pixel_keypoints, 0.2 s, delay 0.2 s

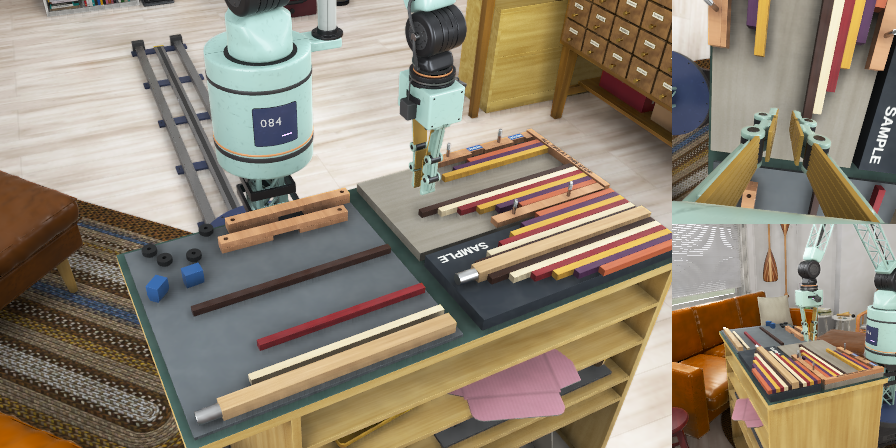R 190 -95 1500, 1 78 62, 44 55 -71, 20. Camera 927, 0 -79 -61

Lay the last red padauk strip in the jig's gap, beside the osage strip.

R563394454555460456565475455
